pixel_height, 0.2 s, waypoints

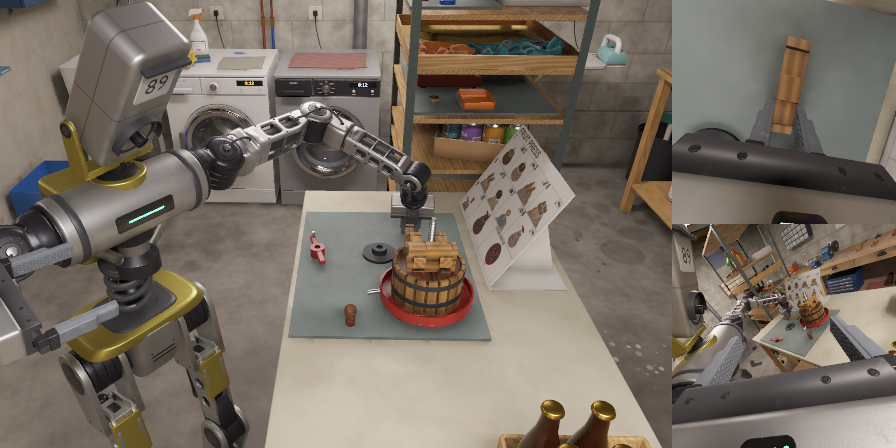R -321 423 546, 69 7 72, 68 25 -69, 110. L 200 799 1254, 3 94 33, 100 0 -10, 25. Base. Camera 836, 0 53 85, 100 0 0

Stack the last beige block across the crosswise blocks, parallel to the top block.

R083280413 L410221067500509500475 B500500500
